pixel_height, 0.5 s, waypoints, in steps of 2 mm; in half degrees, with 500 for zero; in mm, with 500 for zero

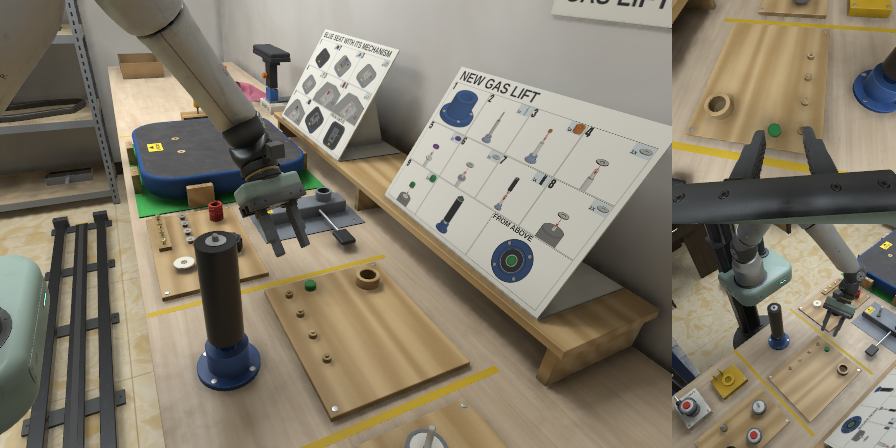R -60 407 624, 42 74 -52, -77 -1 -63, 40. Camera 1257, 2 50 86, 100 -4 0

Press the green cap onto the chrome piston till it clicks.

R300255411502499501500
